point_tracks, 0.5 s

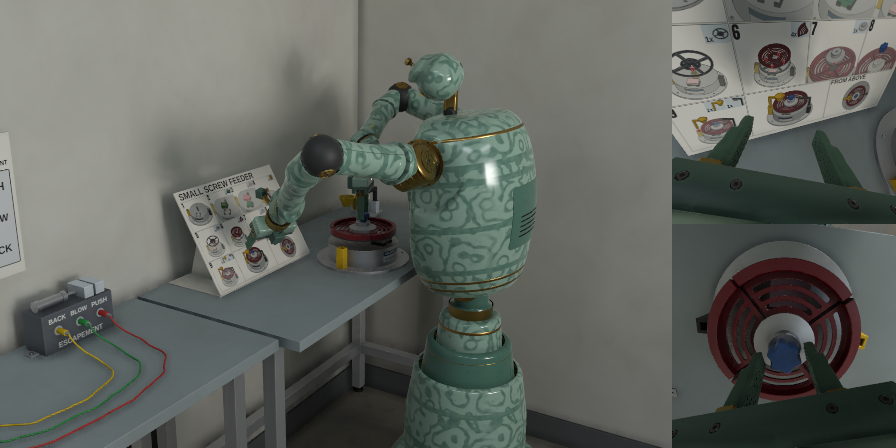R 80 -31 2305, 0 96 28, -22 28 -94, 47. L -201 49 2104, -38 47 80, 86 -14 49, 70. Base. Camera 784, 0 -96 -29
0: (362.3, 173.4, 2.271)
1: (363.9, 209.6, 2.336)
2: (359.7, 215.5, 2.273)
10: (275.2, 220.3, 2.008)
11: (276.2, 238.6, 2.126)
12: (246.3, 243.7, 2.082)
base: (0.000, 0.000, 0.000)

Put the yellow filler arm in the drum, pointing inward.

0: (362.5, 173.5, 2.271)
1: (362.7, 211.8, 2.314)
2: (361.1, 213.5, 2.295)
10: (275.1, 220.2, 2.008)
11: (276.2, 238.5, 2.126)
12: (246.3, 243.6, 2.082)
